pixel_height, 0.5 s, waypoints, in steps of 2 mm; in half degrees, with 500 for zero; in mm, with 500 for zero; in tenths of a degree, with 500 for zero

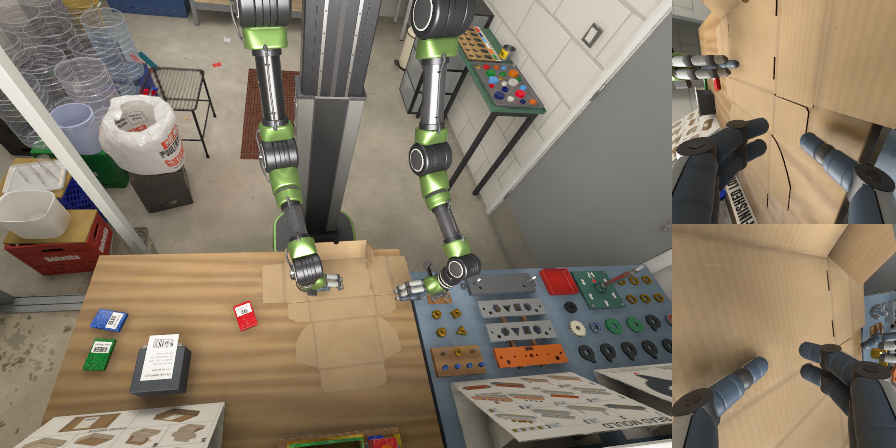R 112 1020 436, 65 74 19, 75 -66 1, 29, tips 0 -24 145, 12 23 147, -12 23 147. L 345 1008 408, -80 59 -13, 59 81 5, 30, tips 0 24 146, 12 -23 147, -12 -24 147. Base. Camera 1853, 10 82 56, 99 -12 0

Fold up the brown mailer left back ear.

R331286410500500500532t500469502i500500500m500500500 L395297414500500500499t500499500i500500500m500500500 B500500500
